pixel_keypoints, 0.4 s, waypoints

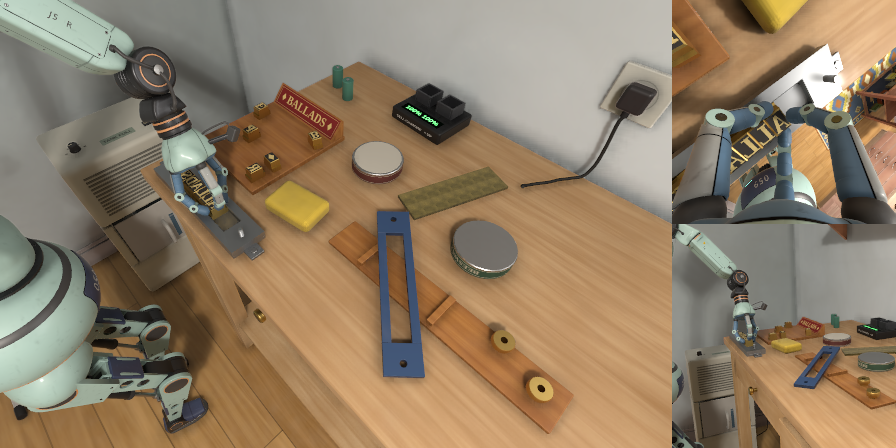R -234 -39 739, 30 81 49, -33 58 -75, 22, tips 0 -23 146, 10 5 142, -20 12 146. Base. Camera 1577, 0 -63 -78

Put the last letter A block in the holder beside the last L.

R350385500387458503373479497t500498500i502501500m498501500 B500500500
